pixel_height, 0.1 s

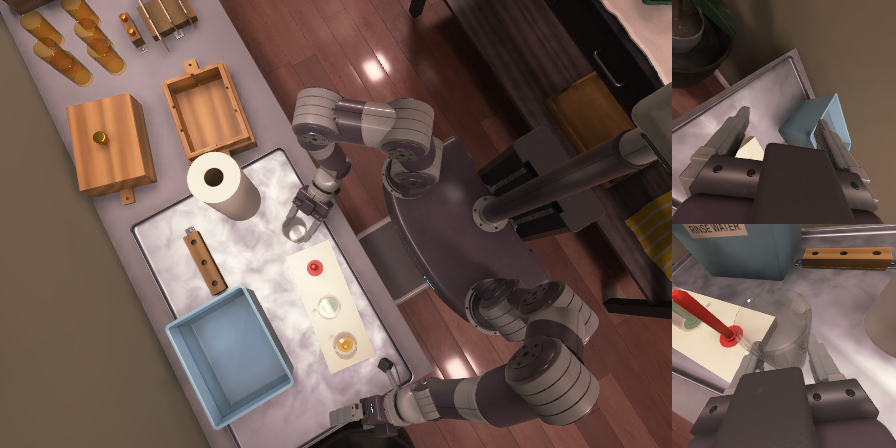R -102 1066 150, -48 56 -68, -81 2 59, 60. L 41 919 -303, -68 63 -38, -73 -62 28, 94. Base. Camera 1123, 1 99 16, 100 -1 0

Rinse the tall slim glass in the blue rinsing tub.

R297229057500500500490 L351419204 B500500500
